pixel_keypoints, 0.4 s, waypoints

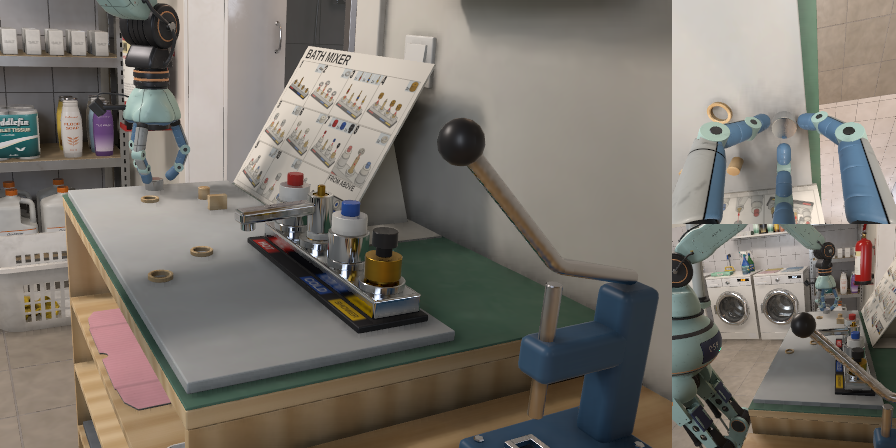R -322 -91 1252, -5 96 29, 20 -27 94, 38, tips 0 -26 146, 23 13 146, -24 13 147. Base. Camera 325, 5 -96 -28

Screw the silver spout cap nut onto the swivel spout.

R317330503314434512322428494t500507500i493497500m507496500
